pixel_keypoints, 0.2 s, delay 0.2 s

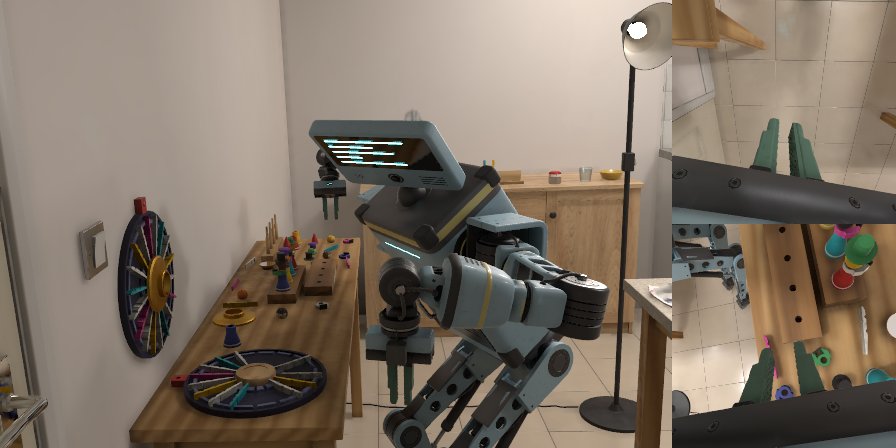R -17 -28 2354, 4 97 -25, -100 5 3, 24. L 113 299 1196, 4 97 23, 96 3 -27, 13. Base. Camera 678, -5 -97 -23

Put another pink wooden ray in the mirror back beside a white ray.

R504464523513511523500513522 L562658500 B500500500
